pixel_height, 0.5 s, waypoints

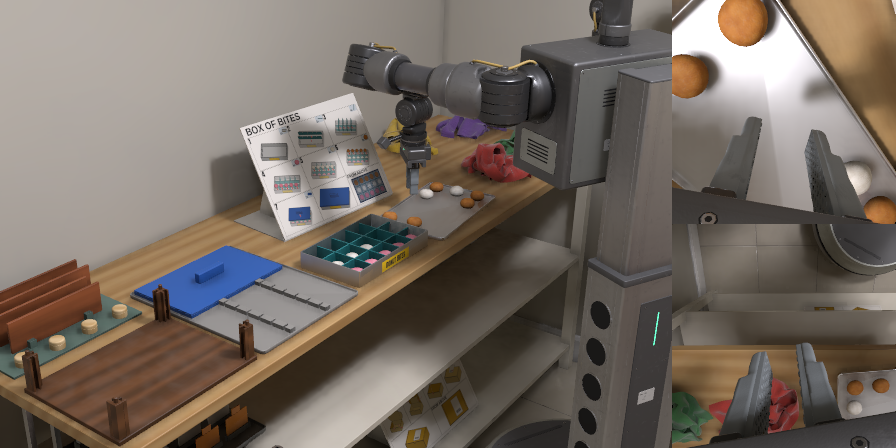R 679 674 2373, -1 100 0, -42 0 -91, 20. L 194 915 2302, 0 100 0, -13 0 99, 34. Camera 991, 0 41 91, 100 1 0

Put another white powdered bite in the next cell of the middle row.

R598088317500500500500 L425178060500501500499
